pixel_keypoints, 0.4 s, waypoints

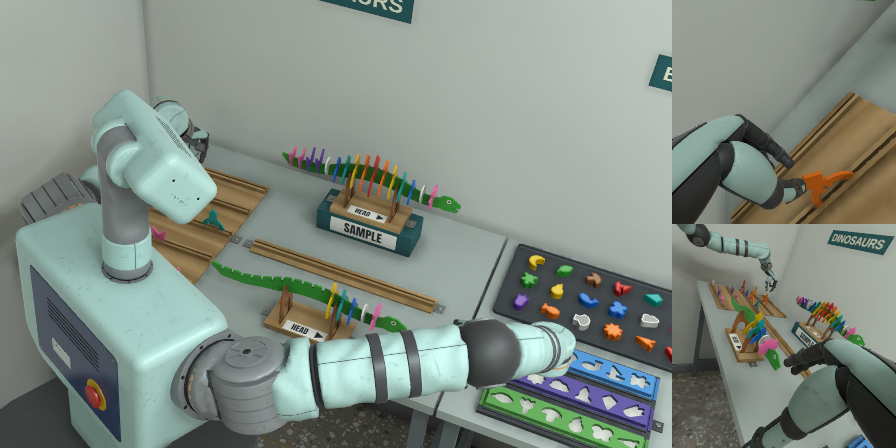R 208 236 1572, -51 64 58, -28 -76 59, 81, tips 13 -10 103, 18 89 104, 3 90 105. L -316 -142 2062, -7 76 64, -39 58 -72, 7, tips 13 -25 104, 13 -53 105, 6 -37 63. Base. Camera 1354, 7 -76 -65

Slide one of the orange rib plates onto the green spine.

R658641499627735500607663500t500500500i500500500 L361349505361418506365411503t500497500i500503500m500500499 B500500500
